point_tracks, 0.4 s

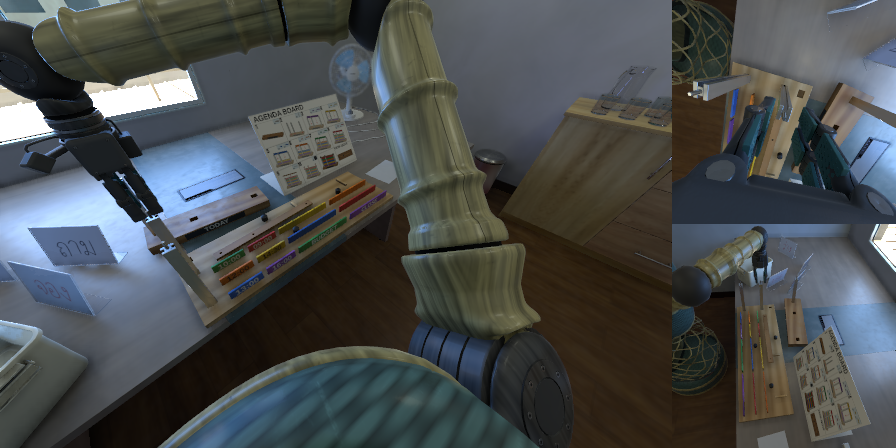R -392 -41 451, 0 72 70, -68 -51 52, 34. Camera 545, 0 -72 -69
0: (96.7, 145.9, 0.368)
1: (143.8, 209.3, 0.437)
2: (137.6, 196.8, 0.466)

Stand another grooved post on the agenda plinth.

0: (122.4, 180.0, 0.413)
1: (161.6, 232.6, 0.483)
2: (154.7, 220.0, 0.511)
